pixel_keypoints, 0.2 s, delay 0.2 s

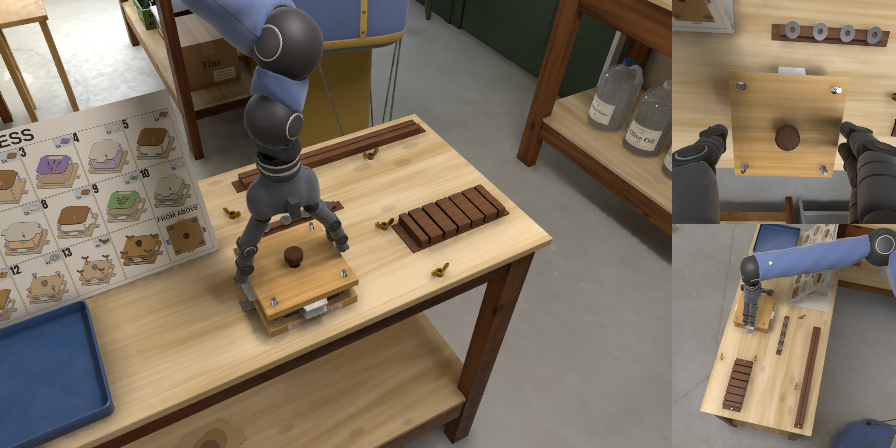R -74 49 917, 3 71 70, 89 -33 30, 149, tips 0 -87 179, 15 84 181, -15 86 180. Base. Camera 1626, 0 -71 -70

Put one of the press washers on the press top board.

R447456494410563497497514493t500507498i500495498m500492498
